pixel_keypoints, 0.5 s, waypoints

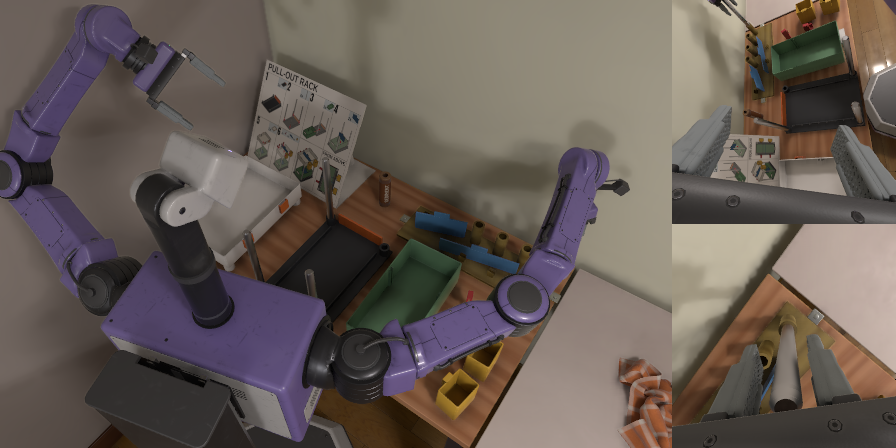R 534 14 1221, 20 59 78, 20 75 -63, 43. L -258 -236 1034, 73 53 44, -62 78 10, 94. Base. Camera 1186, -5 -63 -77

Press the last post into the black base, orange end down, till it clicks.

R737466511723498510736529511 L313257500 B500500500
